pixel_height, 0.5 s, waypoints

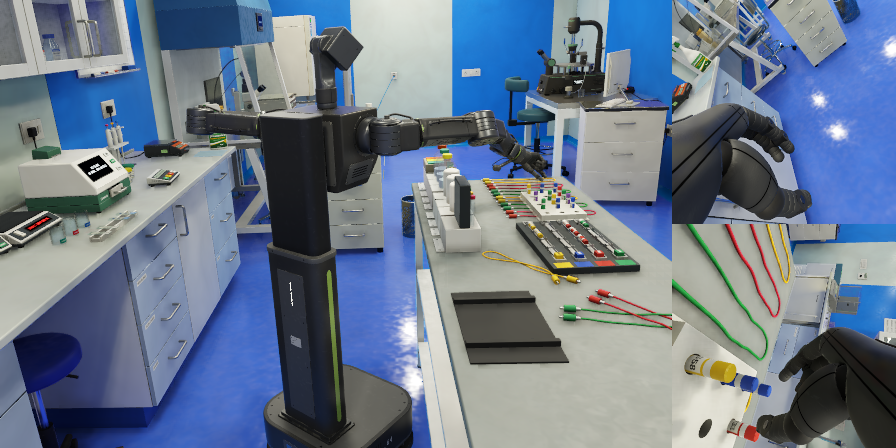R 707 533 1972, 61 69 -39, 54 0 84, 23, tips 12 14 105, 13 64 106, 5 37 62, -8 34 55, -18 32 49. L -286 480 2264, -1 100 0, 10 0 -99, 36, tips 13 -15 105, 20 -64 105, 6 -64 105, -8 -34 55, -18 -33 50. Base. Camera 614, -2 32 95, 100 6 0

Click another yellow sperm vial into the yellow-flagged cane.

R541178073499498499500t500501500i500501500m500500500r500500500l501500500 L273161135500500499500t500500500m500499500r500500500l500500500 B500500500
